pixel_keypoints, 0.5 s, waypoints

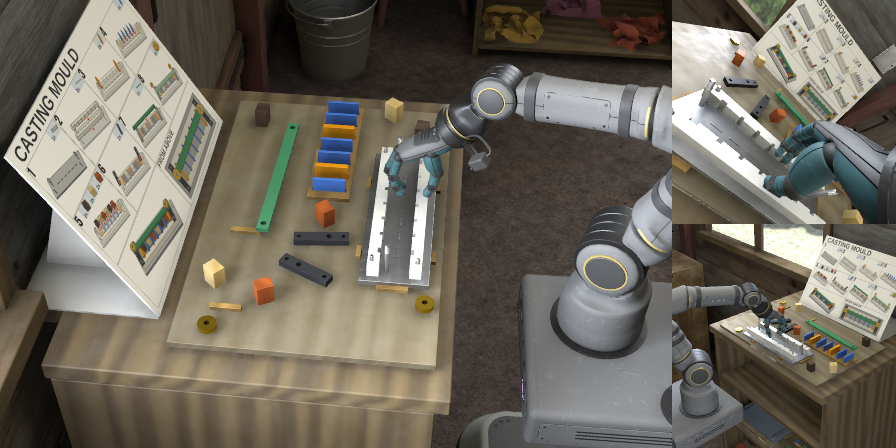R 117 -53 1561, 0 72 69, -97 -16 17, 26, tips 13 20 104, 20 58 105, 5 58 105. Base. Camera 1112, -1 -73 -69

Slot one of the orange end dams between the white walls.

R545324517552428511533409520t500500500i500500500m501500501 B500500500
